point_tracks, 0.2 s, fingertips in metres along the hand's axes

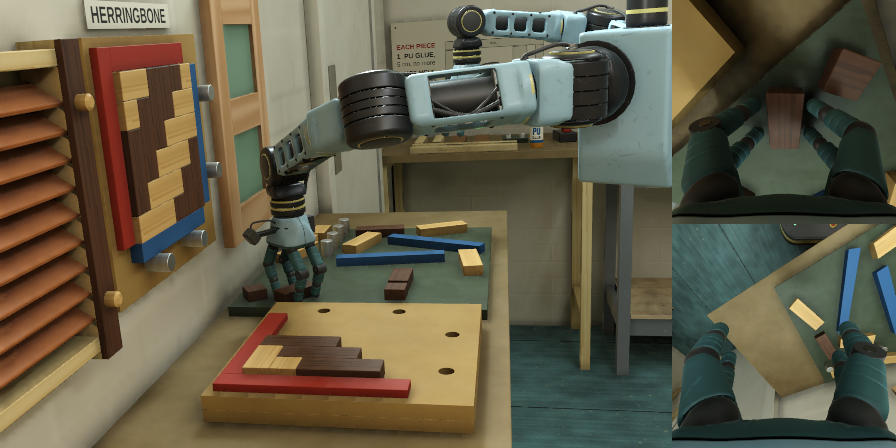R 290 -214 1660, 7 97 24, -64 23 -73, 112, tips 19 -66 131, 19 66 131, -19 66 131, -19 -66 131. L -71 113 1333, 7 97 24, -63 -14 76, 46, tips 18 31 131, 19 -31 131, -19 -31 131, -19 31 131. Base. Camera 462, -7 -97 -24
0: (466.4, 69.0, 1.631)
1: (483.0, 121.1, 1.708)
2: (451.8, 129.1, 1.611)
3 thumb: (0.019, -0.066, 0.131)
4 index: (0.019, 0.066, 0.131)
5 middle: (-0.019, 0.066, 0.131)
6 ring: (-0.019, -0.066, 0.131)
10: (288.3, 221.0, 1.304)
11: (283.6, 283.4, 1.358)
12: (305.8, 291.2, 1.308)
13 thumb: (0.018, 0.031, 0.131)
14 index: (0.019, -0.031, 0.131)
15 middle: (-0.019, -0.031, 0.131)
16 ring: (-0.019, 0.031, 0.131)
base: (0.000, 0.000, 0.000)

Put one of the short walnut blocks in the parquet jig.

0: (466.3, 69.1, 1.631)
1: (482.9, 121.1, 1.708)
2: (451.7, 129.2, 1.612)
10: (288.2, 221.0, 1.304)
11: (284.7, 283.9, 1.355)
12: (304.2, 290.7, 1.311)
13 thumb: (0.018, 0.027, 0.131)
14 index: (0.019, -0.026, 0.131)
15 middle: (-0.019, -0.027, 0.131)
16 ring: (-0.019, 0.026, 0.131)
